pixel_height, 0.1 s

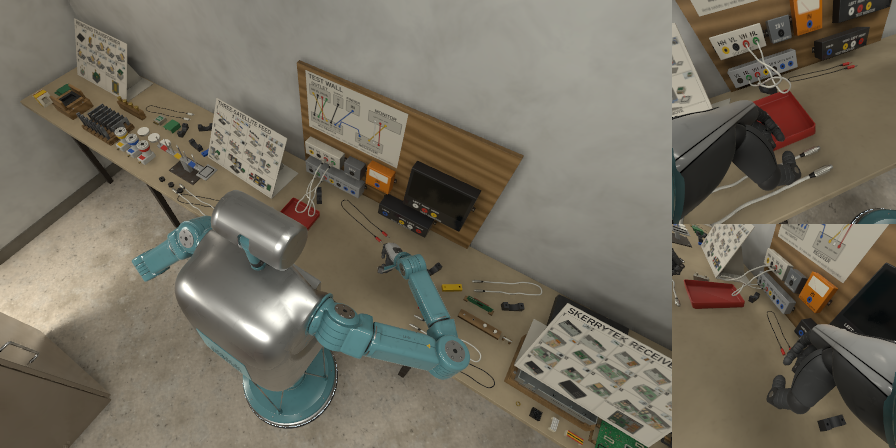R 176 1238 624, -26 96 1, 3 0 100, 11, tips 18 29 107, 17 66 108, 7 43 74. L -257 1347 788, 38 89 -24, -52 -1 -85, 10, tips 18 -29 106, 18 -65 108, 6 -43 74. Base. Camera 1418, 0 84 54, 100 -1 0

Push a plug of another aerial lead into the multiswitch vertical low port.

R382262179500500500501t500500500i500500500m500501500 L267243051500505500501t500500500i500500500m500500500 B500500500
